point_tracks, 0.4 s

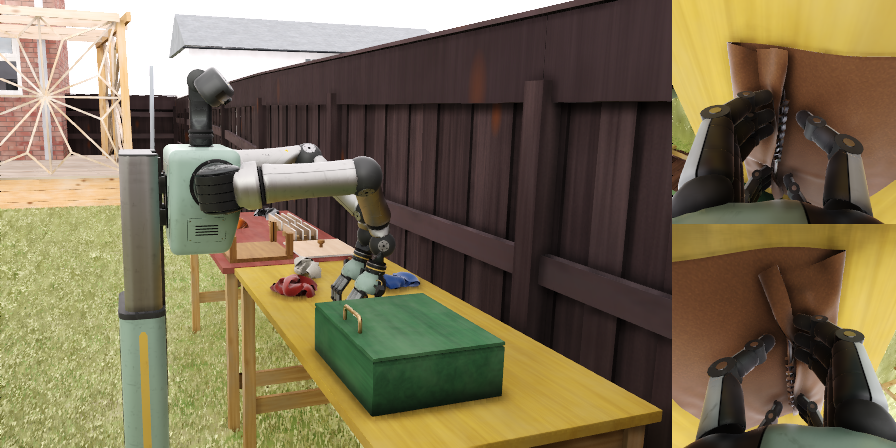R 73 283 1855, -27 96 9, -92 -22 -34, 21, tips 0 -20 145, 23 19 146, 0 19 146, -23 19 146. L 31 255 1987, -31 95 7, 90 27 35, 24, tips 0 24 145, 23 -21 146, 0 -18 145, -23 -19 146. Base. Camera 634, 1 -98 -18
0: (371.0, 280.4, 1.845)
1: (366.2, 320.3, 1.862)
2: (353.6, 317.9, 1.848)
3: (0.000, -0.020, 0.145)
4: (0.023, 0.019, 0.146)
5: (0.000, 0.019, 0.146)
6: (-0.023, 0.019, 0.146)
10: (356.9, 267.9, 1.979)
11: (351.1, 305.2, 1.995)
12: (338.6, 302.1, 1.980)
13: (0.000, 0.024, 0.145)
14: (0.023, -0.021, 0.146)
15: (0.000, -0.018, 0.145)
16: (-0.023, -0.019, 0.146)
base: (0.000, 0.000, 0.000)

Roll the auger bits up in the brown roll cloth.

0: (370.0, 280.6, 1.845)
1: (367.8, 320.5, 1.864)
2: (354.9, 318.9, 1.850)
4: (0.023, 0.019, 0.147)
6: (-0.023, 0.019, 0.147)
10: (355.9, 268.2, 1.977)
11: (352.7, 305.6, 1.998)
12: (339.7, 303.4, 1.982)
13: (0.000, 0.023, 0.145)
14: (0.023, -0.022, 0.146)
15: (0.000, -0.019, 0.146)
16: (-0.023, -0.020, 0.146)
